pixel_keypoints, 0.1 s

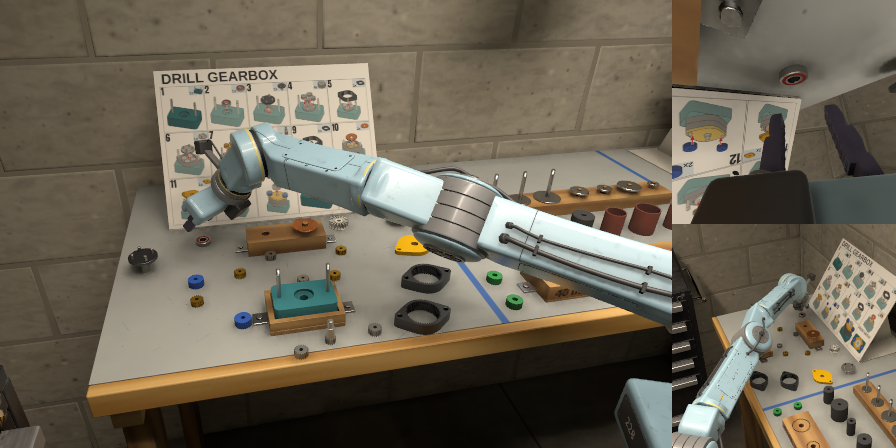R -231 -16 927, -57 48 67, -53 41 -74, 38. Base. Camera 506, 1 -87 -50

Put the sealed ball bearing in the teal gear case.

R401448512384490511361510512 B500500500
